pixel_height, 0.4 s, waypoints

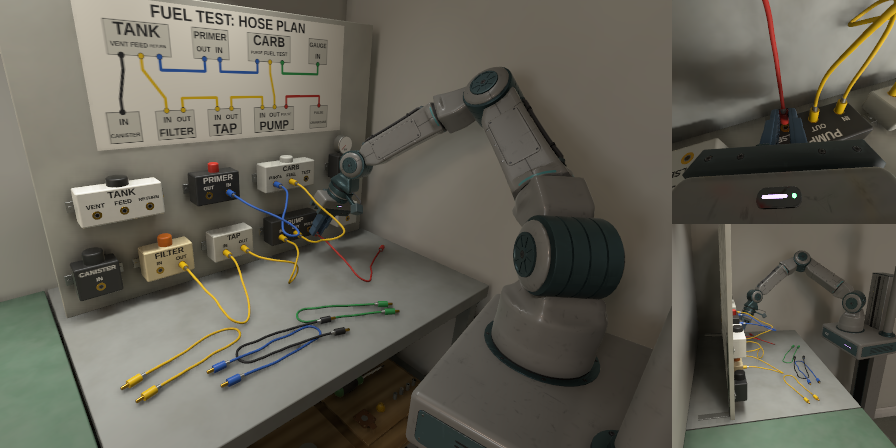R -36 429 1020, -44 89 13, -73 -27 -63, 12. Camera 509, 2 37 93, 100 -4 0

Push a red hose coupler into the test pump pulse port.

R314229079500500500488
